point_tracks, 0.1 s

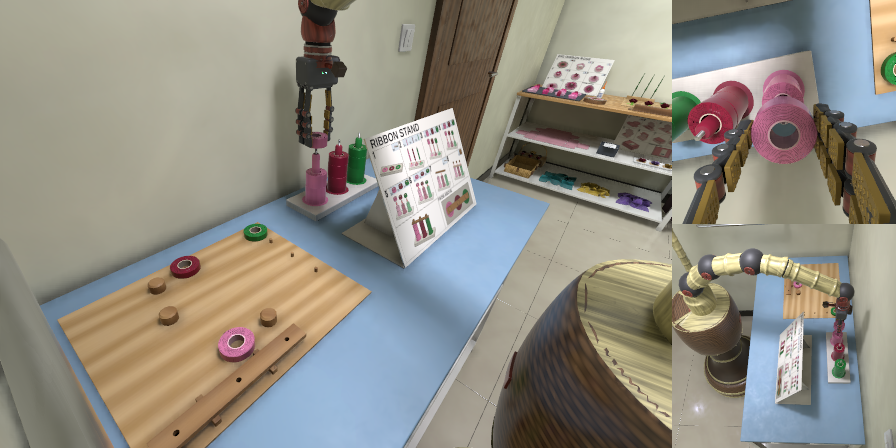R -50 -229 820, -5 83 55, -76 33 -56, 56. Base. Camera 1262, 5 -83 -55
0: (316.3, 84.0, 0.754)
1: (326.8, 131.6, 0.842)
2: (303.4, 136.7, 0.799)
base: (0.000, 0.000, 0.000)

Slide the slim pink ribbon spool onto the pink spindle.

0: (316.0, 93.5, 0.766)
1: (325.0, 139.8, 0.851)
2: (304.8, 144.5, 0.814)
